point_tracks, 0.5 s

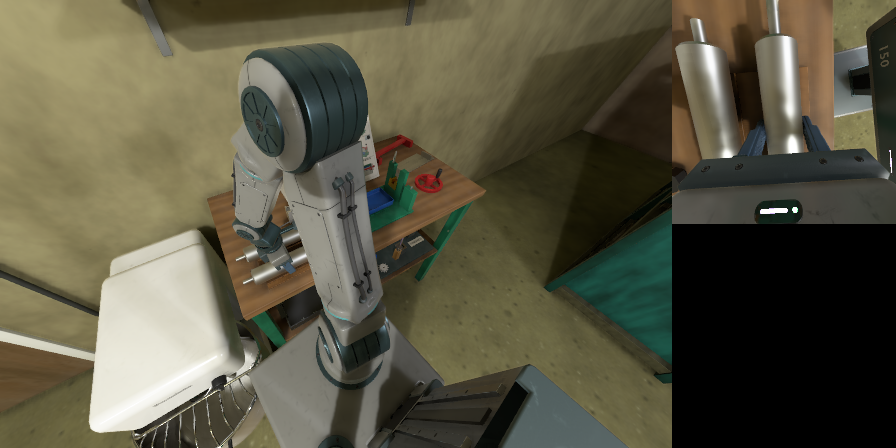R -150 119 693, 18 56 81, 50 66 -56, 49. Base. Head -38 50. Camera 635, 0 -65 -76
0: (270.7, 242.4, 0.596)
1: (282.5, 253.1, 0.712)
2: (291.0, 270.0, 0.673)
base: (0.000, 0.000, 0.000)
head: (-0.668, 0.868)

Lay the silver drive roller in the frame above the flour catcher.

0: (272.6, 224.7, 0.554)
1: (285.4, 240.1, 0.668)
2: (293.3, 254.8, 0.635)
